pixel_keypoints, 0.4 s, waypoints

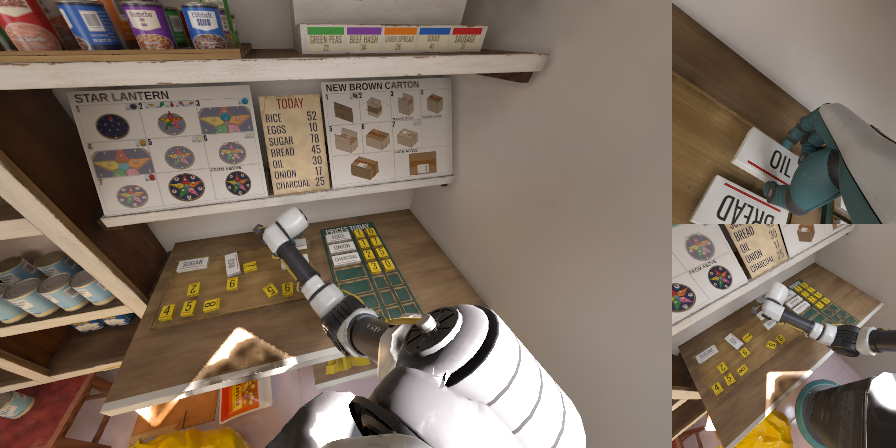R -164 74 846, -1 75 66, -23 -65 73, 24, tips 15 20 124, 15 74 125, 7 44 66, -9 41 58, -21 39 53. Base. Head -45 40. Camera 660, 0 -76 -65

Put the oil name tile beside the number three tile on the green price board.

R474502457477542467475534455t501511498i501488498m500500497r499501498l500501498 B500500500
